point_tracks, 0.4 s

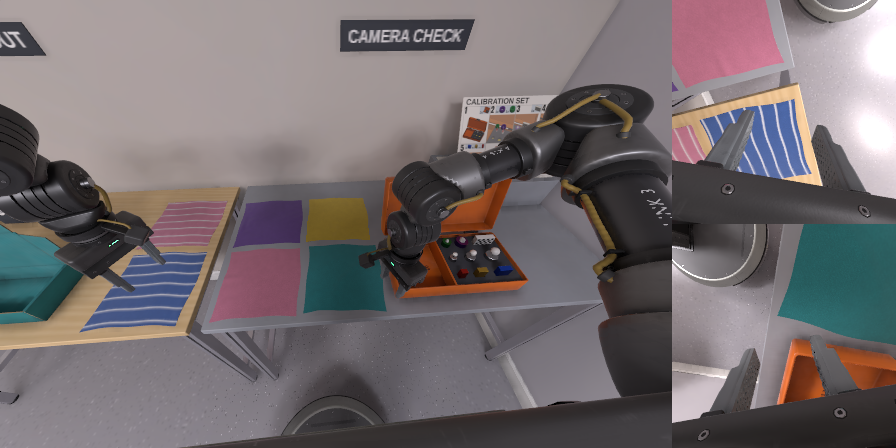R 142 149 564, 0 69 72, -48 -64 61, 51. L -396 99 460, 0 69 72, -40 66 -64, 58. Base. Head -5 46. Camera 662, 0 -69 -72
0: (401.4, 254.1, 0.477)
1: (400.5, 293.9, 0.543)
2: (382.7, 271.4, 0.586)
10: (97.6, 232.3, 0.374)
11: (123.1, 287.2, 0.435)
12: (159.3, 256.6, 0.485)
base: (0.000, 0.000, 0.000)
head: (-0.087, 0.804)

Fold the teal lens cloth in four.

0: (396.6, 244.7, 0.504)
1: (394.5, 284.6, 0.567)
2: (381.3, 262.2, 0.614)
10: (164.0, 222.6, 0.439)
11: (178.8, 271.0, 0.501)
12: (204.2, 246.3, 0.549)
